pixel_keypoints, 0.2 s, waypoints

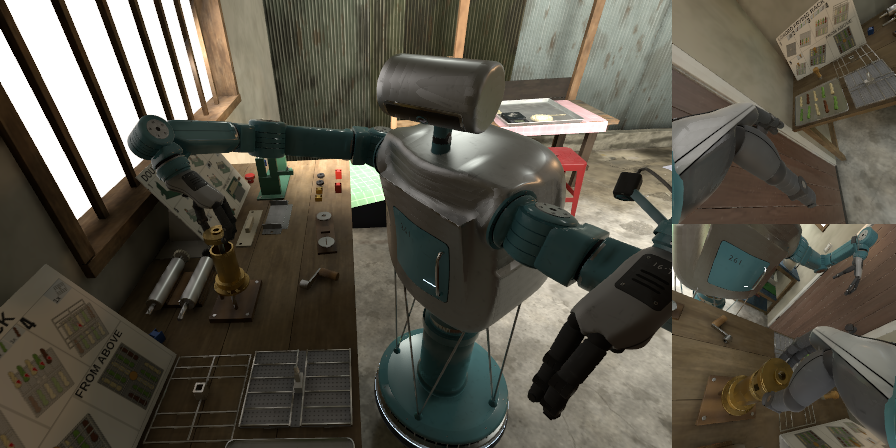R -254 15 766, 5 84 55, 85 26 -47, 52, tips 15 13 124, 21 80 126, 4 80 125. L 247 145 360, 6 83 56, 88 -31 36, 96, tips 15 12 123, 21 -106 124, 4 -106 125. Base. Camera 642, -6 -83 -56

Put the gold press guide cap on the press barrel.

R368436503373506499391517507t500517498i500489499m502495499 L792582500 B500500500
